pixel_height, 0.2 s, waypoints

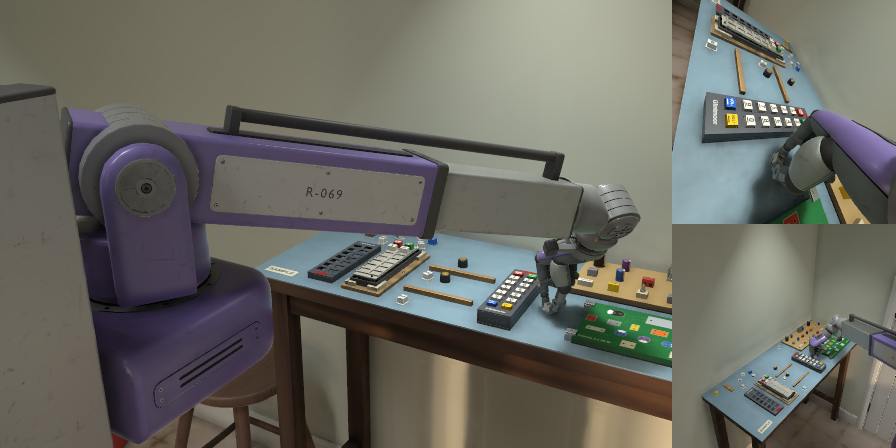R 354 541 1074, 0 100 0, -26 0 97, 0, tips 15 36 121, 16 62 122, 7 33 78, -8 29 71, -16 30 61. Base. Camera 559, -1 34 94, 100 3 0

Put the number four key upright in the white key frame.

R544286044499510501500t501511497i501489497m500499496r500499496l500500498 B500500500
